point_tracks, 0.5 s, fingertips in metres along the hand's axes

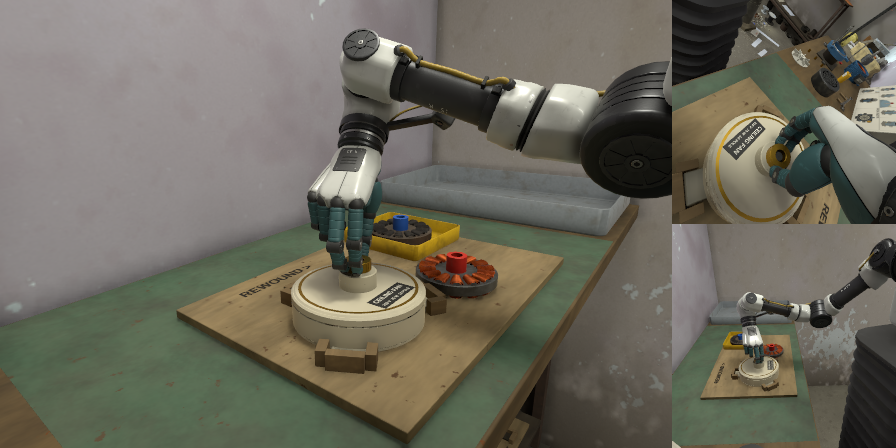R 26 42 546, 3 96 28, -40 27 -88, 25, tips 15 28 124, 23 68 125, 6 67 124, -10 40 63, -21 39 57. Base. Camera 295, -3 -96 -29
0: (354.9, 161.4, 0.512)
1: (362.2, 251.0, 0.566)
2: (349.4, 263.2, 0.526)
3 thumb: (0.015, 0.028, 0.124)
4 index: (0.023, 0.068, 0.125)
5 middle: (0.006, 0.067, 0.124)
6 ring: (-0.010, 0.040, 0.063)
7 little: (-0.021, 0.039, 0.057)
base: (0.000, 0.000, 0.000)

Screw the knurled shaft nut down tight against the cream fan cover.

0: (355.3, 160.8, 0.511)
1: (368.4, 255.1, 0.549)
2: (344.9, 258.0, 0.541)
3 thumb: (0.016, 0.043, 0.120)
4 index: (0.022, 0.058, 0.123)
5 middle: (0.006, 0.060, 0.123)
6 ring: (-0.010, 0.041, 0.058)
7 little: (-0.021, 0.040, 0.053)
